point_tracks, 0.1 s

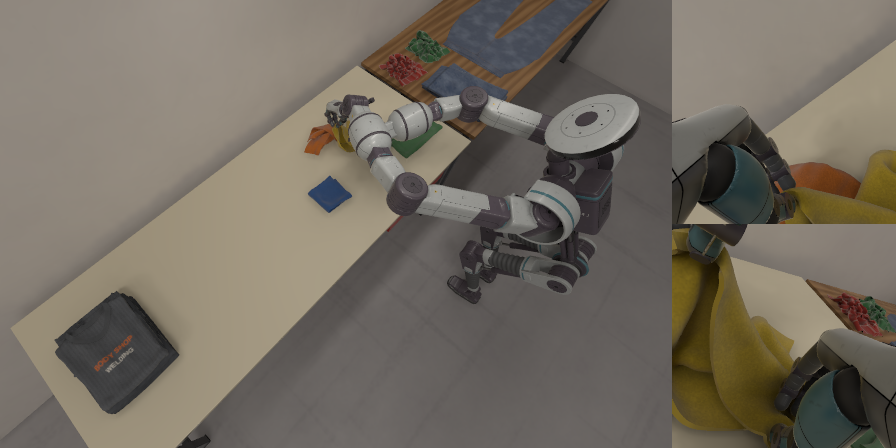R 146 -394 1690, -1 38 92, 8 -92 38, 17, tips 22 42 151, 30 78 153, 6 82 153. L 4 -467 1587, -4 41 91, 67 69 -28, 0, tips 21 -50 151, 29 -71 154, 6 -70 153. Base. Camera 2178, 2 -43 -90
0: (367.0, 127.9, 1.580)
1: (364.4, 146.5, 1.683)
2: (364.7, 140.2, 1.698)
3: (0.022, 0.042, 0.151)
4: (0.030, 0.078, 0.153)
5: (0.006, 0.082, 0.153)
10: (337.1, 103.6, 1.478)
11: (337.3, 123.7, 1.585)
12: (334.4, 121.1, 1.590)
13: (0.021, -0.050, 0.151)
14: (0.029, -0.071, 0.154)
15: (0.006, -0.070, 0.153)
base: (0.000, 0.000, 0.000)

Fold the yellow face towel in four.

0: (367.0, 127.7, 1.583)
1: (364.4, 145.8, 1.688)
2: (364.8, 140.4, 1.700)
3: (0.022, 0.045, 0.151)
4: (0.030, 0.075, 0.153)
5: (0.006, 0.080, 0.153)
10: (337.0, 103.6, 1.478)
11: (337.2, 123.7, 1.585)
12: (334.3, 121.1, 1.591)
13: (0.022, -0.055, 0.149)
14: (0.029, -0.065, 0.152)
15: (0.006, -0.069, 0.153)
